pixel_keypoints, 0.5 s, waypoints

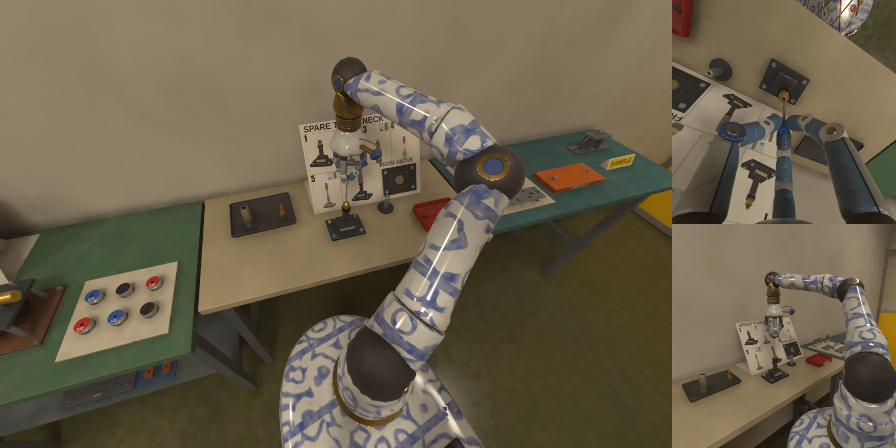R 31 -131 709, 1 65 76, -97 19 -15, 6, tips 0 -12 146, 10 6 146, -9 5 146. Base. Camera 679, 0 -65 -76

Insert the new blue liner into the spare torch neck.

R511374508512430506506431508t500510495i487493492m513493492 B500500500
